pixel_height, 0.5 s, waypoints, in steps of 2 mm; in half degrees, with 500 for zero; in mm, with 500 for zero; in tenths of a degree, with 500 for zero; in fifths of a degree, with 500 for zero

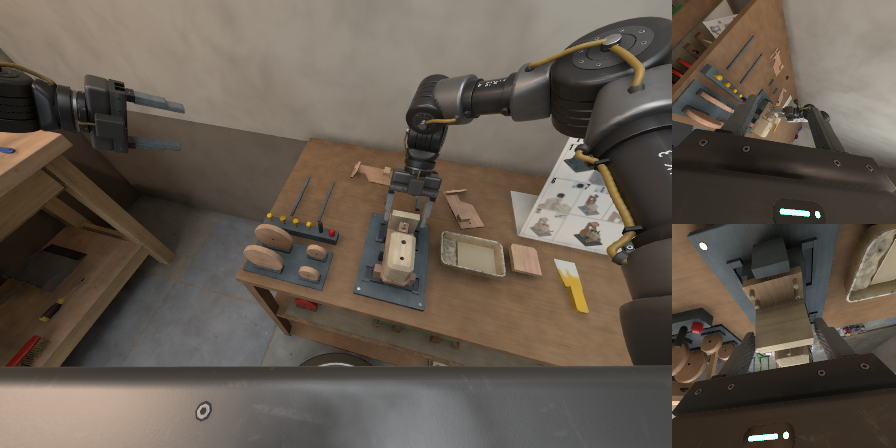R 178 512 376, -12 86 -49, 97 0 -24, 80. L -318 289 435, 75 51 43, 44 -86 25, 71. Base. Head 0 55. Camera 1410, 0 82 57, 100 0 0

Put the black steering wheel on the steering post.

R407211463500501500500 L174127561 B500500500
